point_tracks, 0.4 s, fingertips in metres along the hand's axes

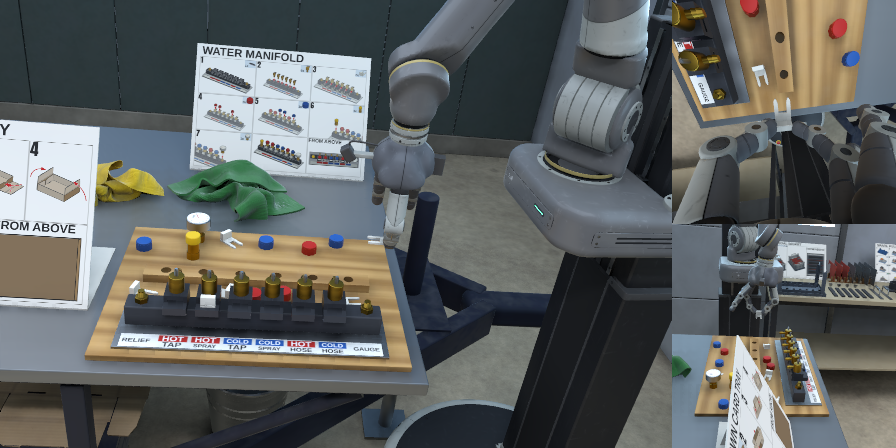R 95 10 1138, -10 83 55, 11 -54 83, 18, tips 0 -21 175, 30 102 173, 0 20 177, -30 102 173. Camera 707, 10 -86 -49
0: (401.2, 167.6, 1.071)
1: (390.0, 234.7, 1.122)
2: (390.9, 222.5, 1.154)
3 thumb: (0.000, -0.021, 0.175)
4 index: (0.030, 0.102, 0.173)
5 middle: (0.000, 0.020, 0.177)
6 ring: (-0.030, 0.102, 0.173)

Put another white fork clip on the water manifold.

0: (398.0, 169.5, 1.038)
1: (388.2, 235.9, 1.096)
2: (378.1, 228.9, 1.109)
3 thumb: (0.000, -0.012, 0.172)
4 index: (0.030, 0.099, 0.175)
5 middle: (0.000, 0.007, 0.172)
6 ring: (-0.030, 0.094, 0.177)
